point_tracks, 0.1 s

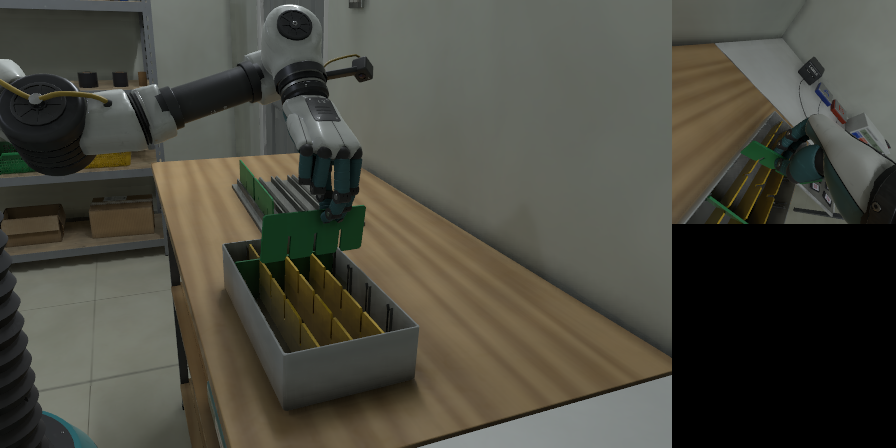R -7 -17 671, -8 95 29, 50 29 -81, 0, tips 15 40 124, 24 53 125, 6 54 125, -10 43 56, -22 42 50. Base. Camera 375, 2 -93 -35
0: (337.0, 111.0, 0.636)
1: (325.3, 207.3, 0.679)
2: (333.3, 211.7, 0.663)
3: (0.015, 0.040, 0.124)
4: (0.024, 0.053, 0.125)
5: (0.006, 0.054, 0.125)
6: (-0.010, 0.043, 0.056)
7: (-0.022, 0.042, 0.050)
base: (0.000, 0.000, 0.000)

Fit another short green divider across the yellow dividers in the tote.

0: (351.0, 124.9, 0.590)
1: (338.3, 227.6, 0.632)
2: (345.5, 232.8, 0.615)
3: (0.017, 0.052, 0.120)
4: (0.022, 0.047, 0.123)
5: (0.006, 0.048, 0.122)
6: (-0.010, 0.043, 0.055)
7: (-0.021, 0.042, 0.050)
